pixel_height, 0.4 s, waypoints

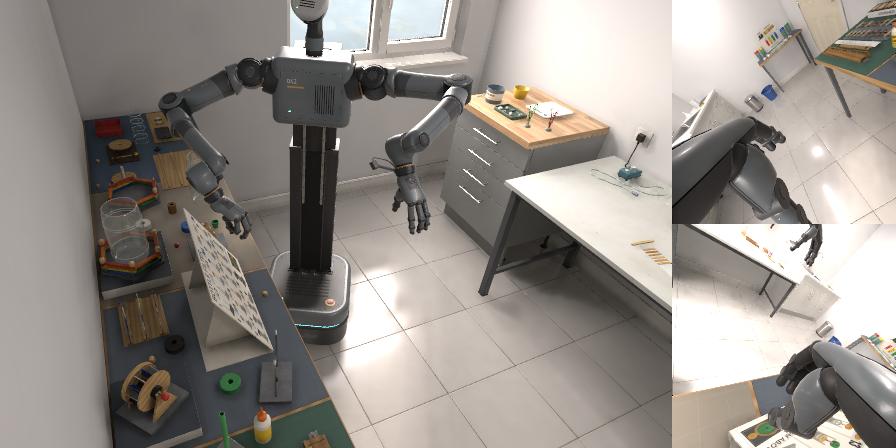R -269 994 1239, 4 100 -2, 91 -4 -40, 28, tips 17 24 124, 26 69 124, 6 69 125, -13 40 67. L 263 871 1187, 1 100 0, -44 0 90, 96, tips 17 13 122, 29 -106 123, 6 -107 125, -18 -107 121. Base. Camera 1143, 3 61 80, 100 -6 0

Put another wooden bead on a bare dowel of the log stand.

R260259141499552499499t500500500i500500500m500500500r500500500 L404218271500500500500 B500500500
